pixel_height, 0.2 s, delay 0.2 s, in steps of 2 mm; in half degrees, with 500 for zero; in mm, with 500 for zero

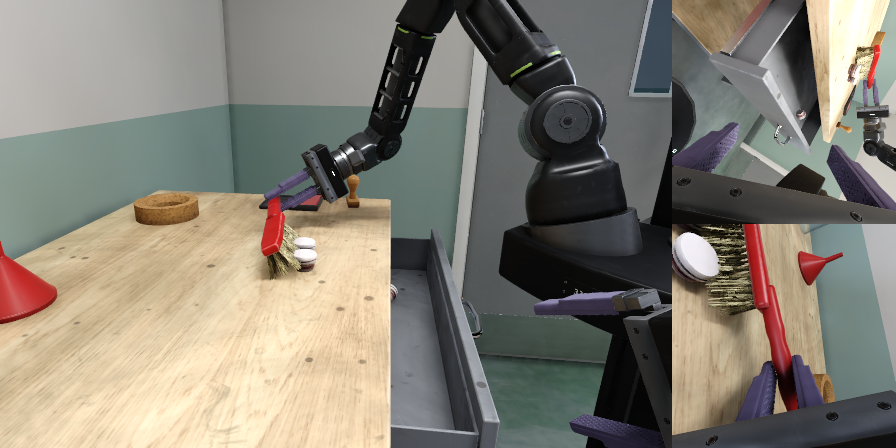R -121 237 848, -84 44 -32, -43 -90 -11, 21. L 243 277 381, -31 48 82, -26 -87 41, 110. Camera 1202, 0 32 95, 100 -1 0

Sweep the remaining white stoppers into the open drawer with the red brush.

R302202482500484491479 L569364463
